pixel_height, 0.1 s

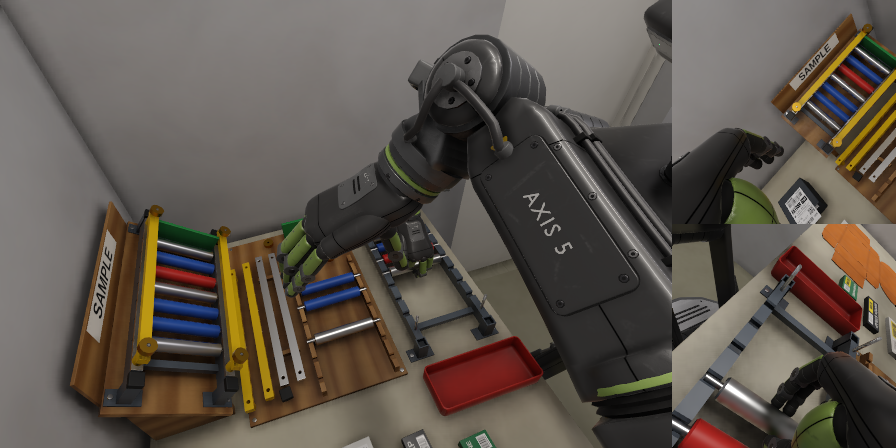R 153 738 603, -5 99 13, 29 14 -95, 24, tips 15 26 125, 23 65 126, 6 65 125, -10 43 56, -22 42 51. L -8 322 266, 0 100 0, 100 0 3, 96, tips 15 12 123, 21 -106 124, 4 -106 125, -13 -107 122, -28 -104 102. Base. Camera 782, -5 70 72, 100 6 0

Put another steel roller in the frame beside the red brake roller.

R415263044500500500507t500496499i500505500m500504500r500500504l501497503 L347264459500500500500
